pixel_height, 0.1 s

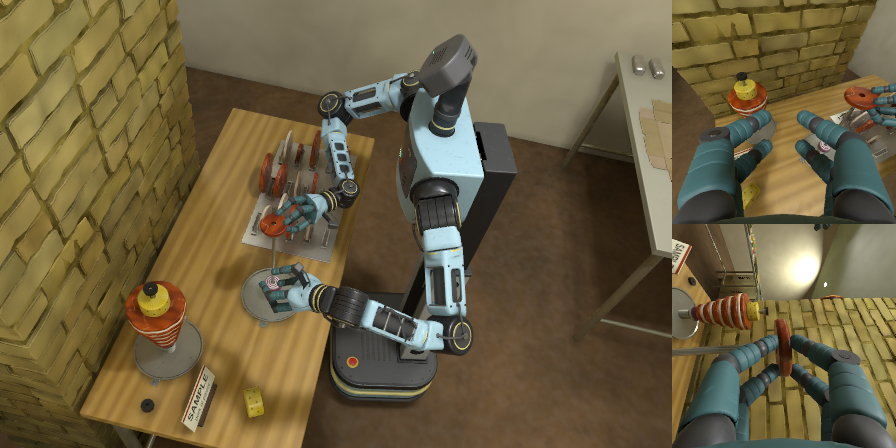R -24 1169 918, -79 -11 -60, 9 -99 7, 8, tips 19 -12 130, 19 13 130, -19 13 130, -19 -12 131. L -33 1091 669, -73 48 49, 56 0 83, 26, tips 19 21 131, 19 -21 131, -19 -21 131, -19 21 131. Base. Camera 1531, 8 78 62, 99 -10 0

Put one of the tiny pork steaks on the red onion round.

R282222354499499502492t500506498i500489495m500489495r500513494 L272283440500500500499t500500500i500500499m500500500r500500500 B500500500
